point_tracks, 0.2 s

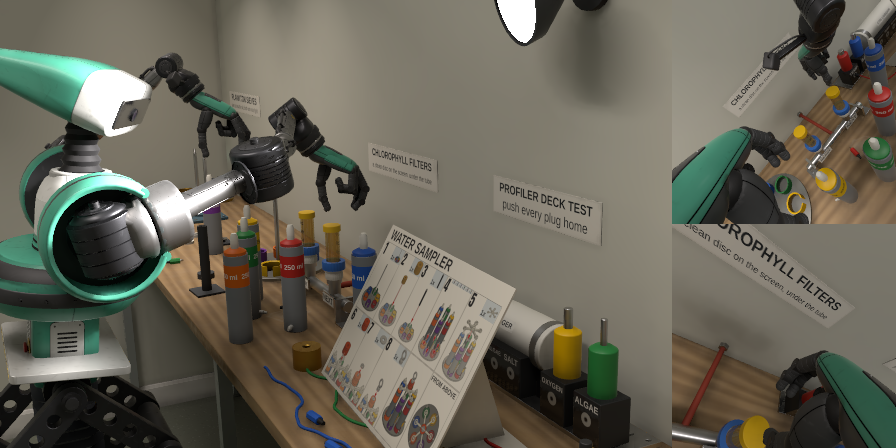R 11 -42 1791, 5 97 23, 99 -8 14, 44, tips 15 17 124, 24 76 125, 6 76 125, -10 40 66, -21 39 59. L -256 -166 1899, 5 97 23, -100 6 -6, 62, tips 16 -8 124, 24 -86 126, 6 -86 126, -10 -40 66, -21 -39 60. Base. Camera 623, -4 -97 -23
0: (337.6, 147.4, 1.763)
1: (325.3, 204.4, 1.786)
2: (354.8, 202.1, 1.795)
3: (0.015, 0.017, 0.124)
4: (0.024, 0.076, 0.125)
5: (0.006, 0.076, 0.125)
6: (-0.010, 0.040, 0.066)
7: (-0.021, 0.039, 0.059)
10: (217.9, 96.2, 1.871)
11: (203.9, 150.6, 1.897)
12: (240.4, 148.5, 1.901)
13: (0.016, -0.008, 0.124)
14: (0.024, -0.086, 0.126)
15: (0.006, -0.086, 0.126)
16: (-0.010, -0.040, 0.066)
17: (-0.021, -0.039, 0.060)
base: (0.000, 0.000, 0.000)

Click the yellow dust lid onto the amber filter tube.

0: (325.1, 136.7, 1.748)
1: (312.8, 194.3, 1.770)
2: (342.7, 192.1, 1.779)
5: (0.006, 0.077, 0.125)
10: (217.9, 96.3, 1.871)
11: (203.8, 150.7, 1.897)
12: (240.3, 148.6, 1.901)
14: (0.024, -0.085, 0.126)
16: (-0.010, -0.040, 0.065)
